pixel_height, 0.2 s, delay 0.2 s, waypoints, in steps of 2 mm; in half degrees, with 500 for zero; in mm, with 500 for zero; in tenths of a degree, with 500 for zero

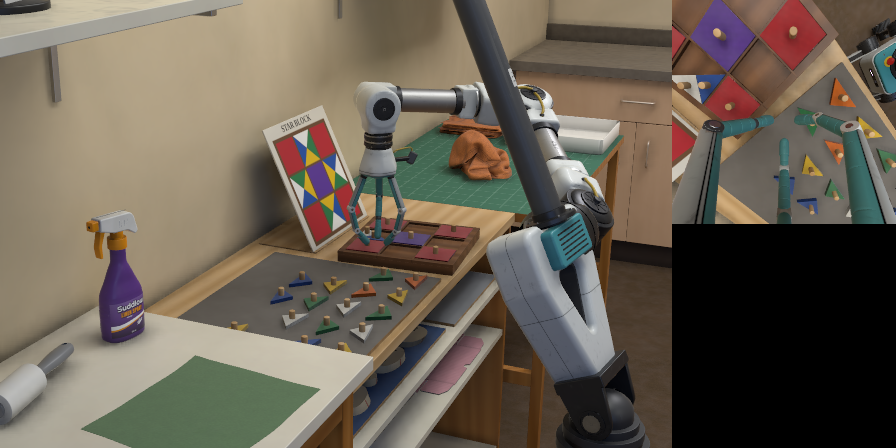R 88 750 2139, 0 100 1, -10 1 -99, 35, tips 0 -24 200, 21 12 199, -21 12 199. Base. Camera 1590, 0 32 95, 100 0 0

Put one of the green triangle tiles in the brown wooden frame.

R380262421499495500501t500500500i500500500m500500500 B500500500
